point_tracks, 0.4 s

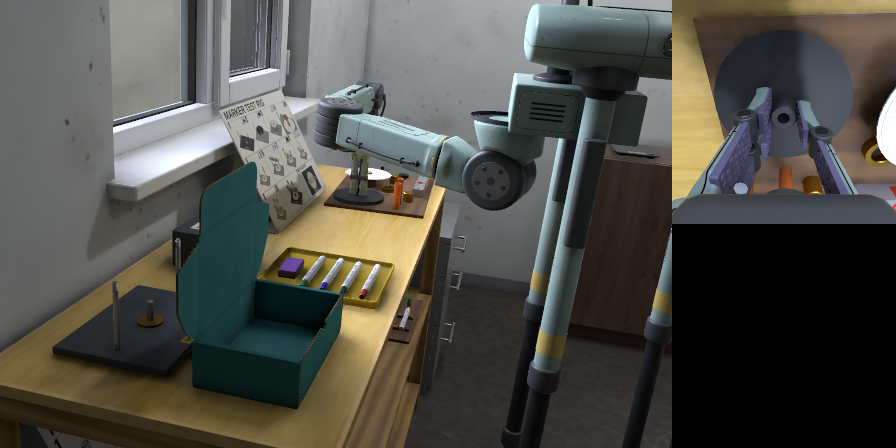R 63 -97 1817, -8 95 32, 23 -29 93, 23. Base. Camera 521, 7 -95 -32
0: (362.7, 142.4, 1.779)
1: (357.1, 188.5, 1.797)
2: (360.2, 184.6, 1.836)
base: (0.000, 0.000, 0.000)

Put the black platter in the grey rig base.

0: (354.5, 115.6, 1.743)
1: (349.3, 162.4, 1.767)
2: (351.8, 159.8, 1.797)
